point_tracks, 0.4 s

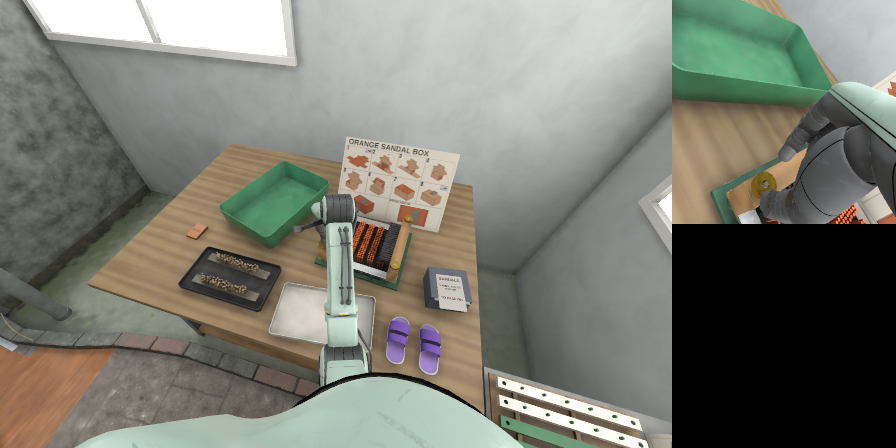R -42 34 866, 0 67 75, -22 -73 65, 22, tips 19 28 149, 20 84 150, 8 53 90, -13 48 80. Base. Head 28 48. Camera 813, 0 -67 -74
0: (320.4, 206.9, 0.776)
1: (323.2, 238.6, 0.852)
2: (320.7, 228.8, 0.879)
3: (0.019, 0.028, 0.149)
4: (0.020, 0.084, 0.150)
5: (0.008, 0.053, 0.090)
6: (-0.013, 0.048, 0.080)
base: (0.000, 0.000, 0.000)
head: (0.488, 0.837)

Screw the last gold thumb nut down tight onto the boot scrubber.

0: (320.9, 212.7, 0.787)
1: (323.4, 243.0, 0.865)
2: (321.0, 233.0, 0.891)
4: (0.020, 0.085, 0.150)
